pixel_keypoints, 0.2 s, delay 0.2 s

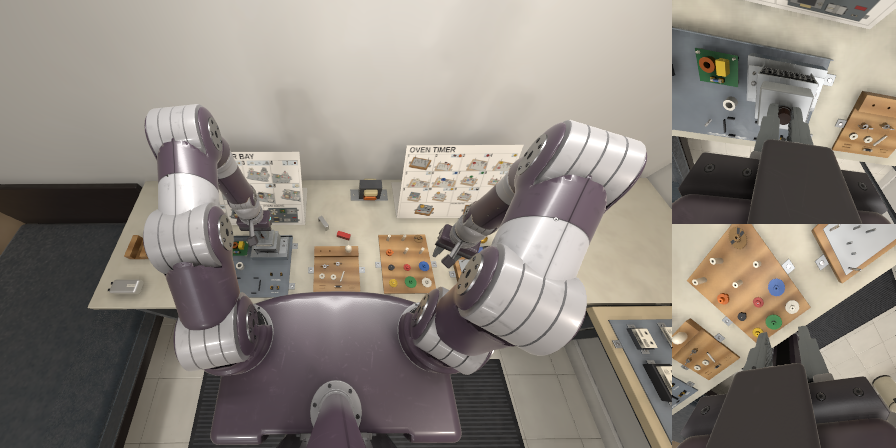R 324 94 747, 0 48 88, 89 41 -22, 35. L -251 37 854, -1 48 87, 100 0 1, 15. Base. Camera 908, 0 -49 -87

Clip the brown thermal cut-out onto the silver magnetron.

R620518508592538507613550507 L418489505434515504419515504 B500500500
